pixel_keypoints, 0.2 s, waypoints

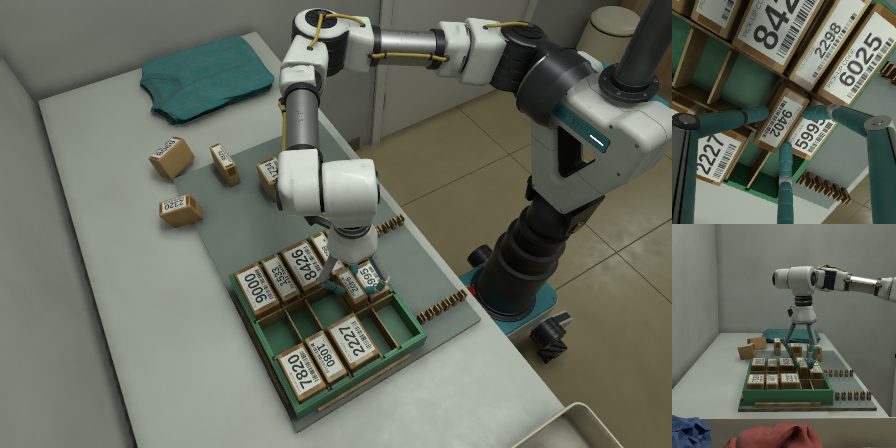R 33 113 867, 4 56 83, 86 -44 25, 42, tips 0 -25 200, 23 16 200, -23 16 201. Base. Camera 875, -1 -57 -82

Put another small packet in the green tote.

R516531480500593481533567484t500492500i507503500m493503499 B500500500
